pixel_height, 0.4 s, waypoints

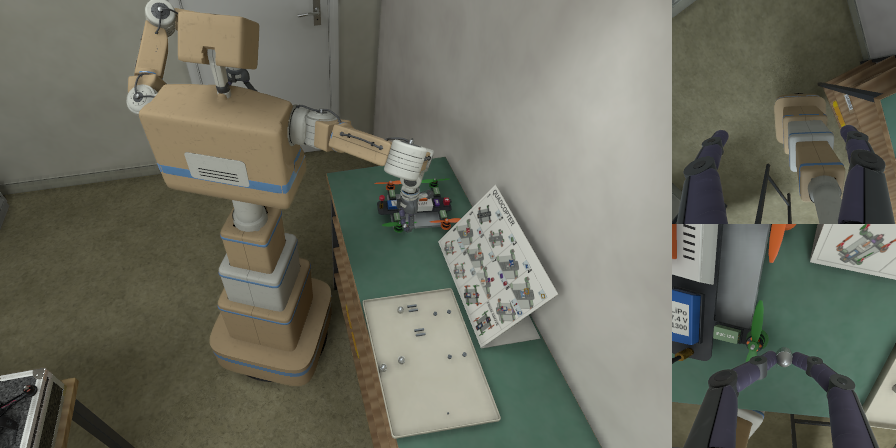R 225 1193 1038, 0 100 -1, 29 -1 -96, 14, tips 0 -15 146, 0 15 146. L -379 1013 1529, 0 100 0, 97 0 -25, 126, tips 0 75 146, 0 -74 147. Base. Camera 1293, -1 75 66, 100 1 0

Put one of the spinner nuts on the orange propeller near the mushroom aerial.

R398202105500452501487t500509497i500487495 L241100280
